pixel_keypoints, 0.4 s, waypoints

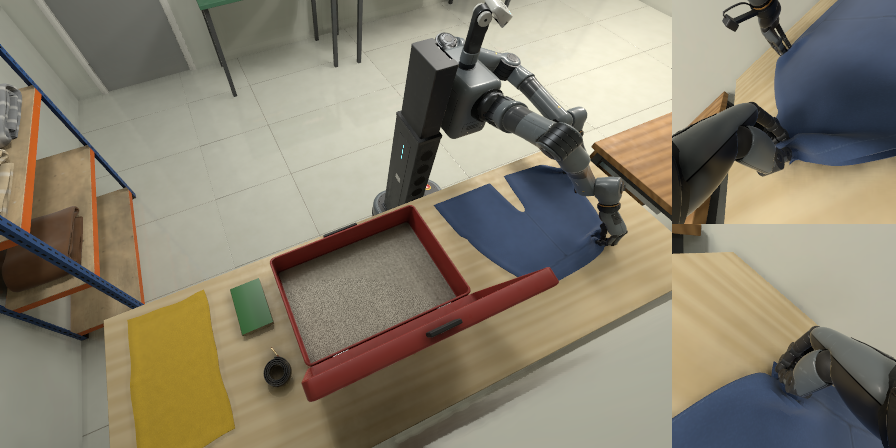R 1021 51 1282, 5 54 84, 39 76 -51, 0, tips 16 50 119, 25 58 124, 6 59 124, -13 55 121. L 1002 -245 1468, 5 53 84, -40 -77 51, 0, tips 19 -46 120, 25 -62 125, 6 -61 125, -13 -56 121. Base. Camera 1172, -4 -53 -85

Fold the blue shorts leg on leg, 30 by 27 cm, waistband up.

R787490489763512491768519491t504517491i499483493m500492497r500500500 L744381484726409485729414485t502480490i499518493m500509496r500501500 B500500500
